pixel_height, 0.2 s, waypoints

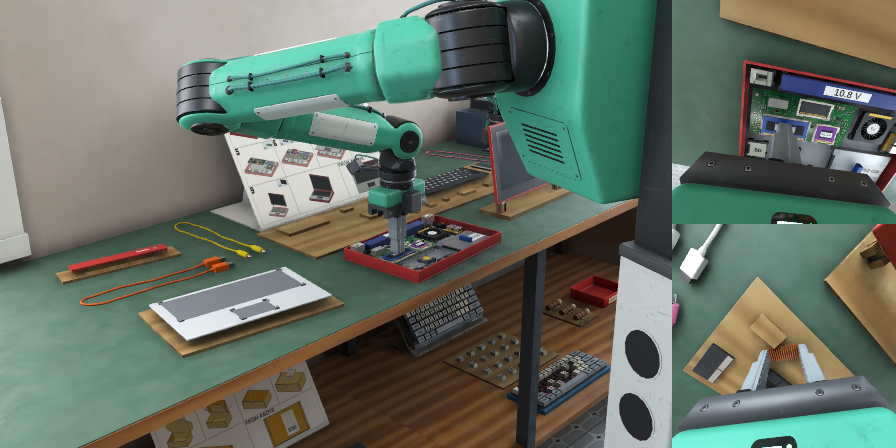R 381 559 1893, -1 100 1, 13 1 -99, 43. L 97 552 1412, 0 100 0, 69 0 72, 0. Base. Camera 582, -1 34 94, 100 3 0

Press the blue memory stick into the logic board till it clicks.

R499172022500500500491 L397250019500500500501 B500500500
